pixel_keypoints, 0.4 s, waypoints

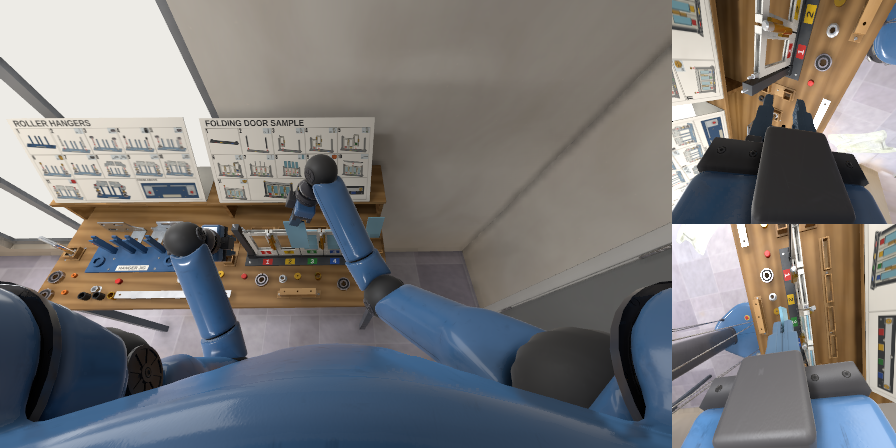R -123 -10 720, -40 49 77, -1 -85 53, 3. L -324 68 740, 0 16 99, 1 99 -16, 30. Base. Head 0 58. Camera 956, 0 -53 -85

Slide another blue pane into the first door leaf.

R408436405403481421404474415 B500500500
